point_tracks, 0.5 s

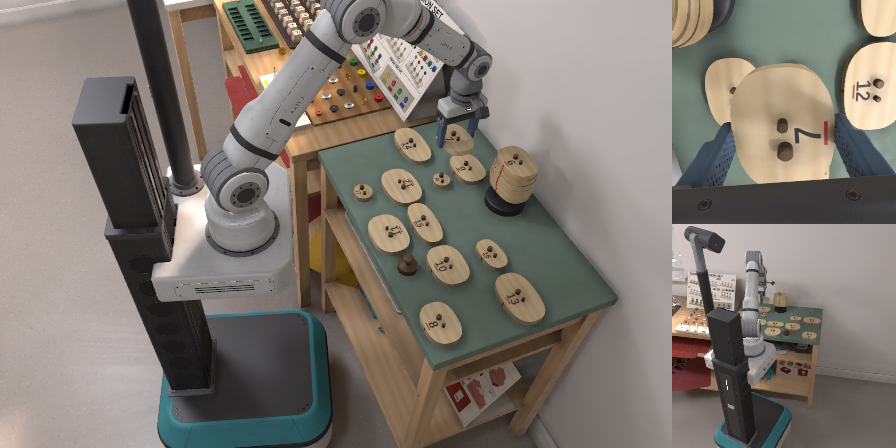R 298 -215 1522, -1 65 76, -92 29 -27, 76. Base. Camera 1156, 1 -65 -76
0: (462.7, 97.9, 1.431)
1: (470.9, 132.0, 1.535)
2: (437.6, 141.7, 1.509)
base: (0.000, 0.000, 0.000)

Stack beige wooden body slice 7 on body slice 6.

0: (512.4, 99.2, 1.368)
1: (515.9, 135.4, 1.470)
2: (485.4, 144.0, 1.448)
